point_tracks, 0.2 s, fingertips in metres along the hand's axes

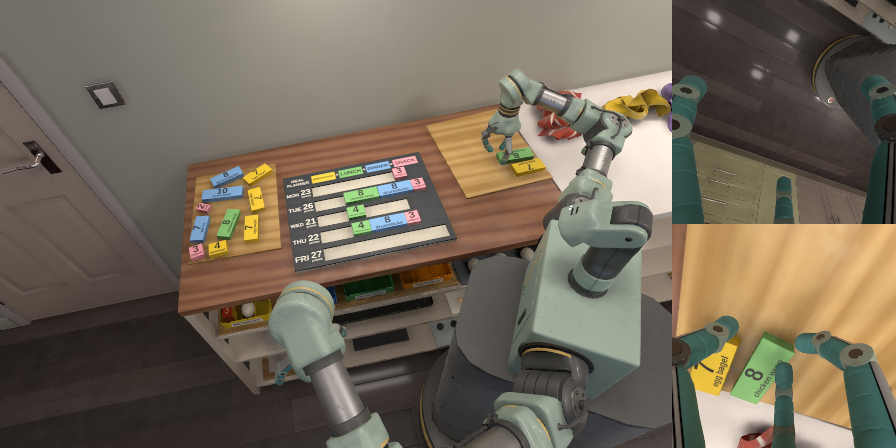R 531 -244 1363, 9 62 78, -12 -77 62, 48, tips 0 -54 147, 18 10 146, -18 11 146. L -21 268 750, 10 61 79, 40 -75 53, 142, tips 0 82 147, 71 -41 147, -71 -41 147. Base. Camera 1041, -10 -61 -79
0: (504.9, 118.9, 1.269)
1: (500.5, 155.6, 1.342)
2: (493.0, 141.9, 1.384)
3 thumb: (0.000, -0.054, 0.147)
4 index: (0.018, 0.010, 0.146)
5 middle: (-0.018, 0.011, 0.146)
10: (313.8, 346.7, 0.656)
11: (340.9, 331.5, 0.793)
12: (303.7, 416.1, 0.708)
13 thumb: (0.000, 0.082, 0.147)
14 index: (0.071, -0.041, 0.147)
15 middle: (-0.071, -0.041, 0.147)
base: (0.000, 0.000, 0.000)

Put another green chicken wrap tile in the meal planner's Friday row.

0: (517.1, 115.0, 1.283)
1: (512.1, 151.2, 1.357)
2: (504.3, 137.6, 1.399)
10: (314.1, 346.7, 0.655)
11: (341.0, 331.5, 0.793)
12: (303.8, 416.1, 0.707)
